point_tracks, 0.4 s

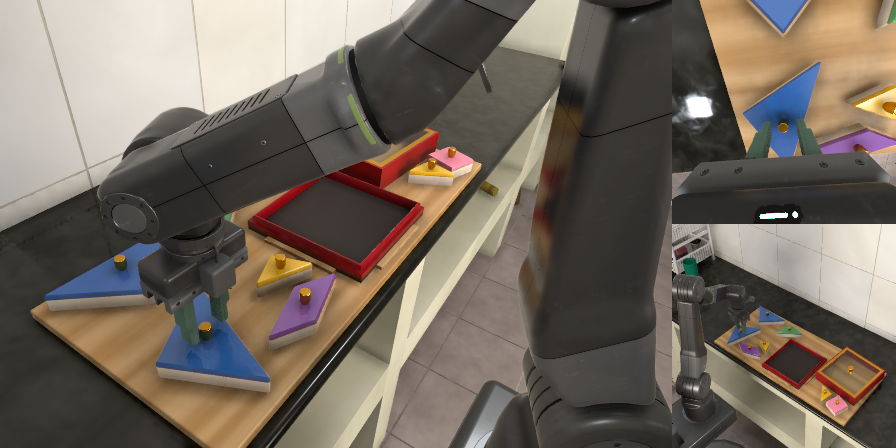R -158 117 577, -6 80 60, 58 -46 68, 36. Base. Camera 521, 6 -80 -60
0: (192.4, 243.0, 0.506)
1: (185.8, 334.7, 0.558)
2: (221.0, 307.1, 0.596)
base: (0.000, 0.000, 0.000)

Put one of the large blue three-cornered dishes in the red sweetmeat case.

0: (193.9, 251.4, 0.512)
1: (187.2, 341.2, 0.565)
2: (221.9, 313.6, 0.602)
